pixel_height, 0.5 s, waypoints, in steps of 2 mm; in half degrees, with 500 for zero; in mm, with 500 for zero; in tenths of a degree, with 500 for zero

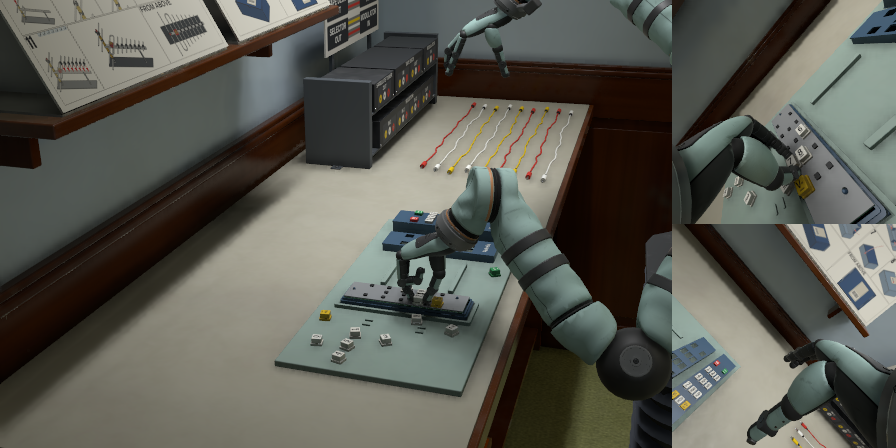R 244 335 1575, 0 100 0, -96 0 30, 81, tips 13 -10 103, 18 89 104, 3 90 105. L 110 589 1198, -3 100 2, 95 4 -31, 4, tips 13 -27 104, 13 -50 105, 6 -37 56. Base. Camera 1429, -1 37 93, 100 2 0

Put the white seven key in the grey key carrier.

R476070547 L414285429499501500506t500504500i500496500m500500501 B500500500
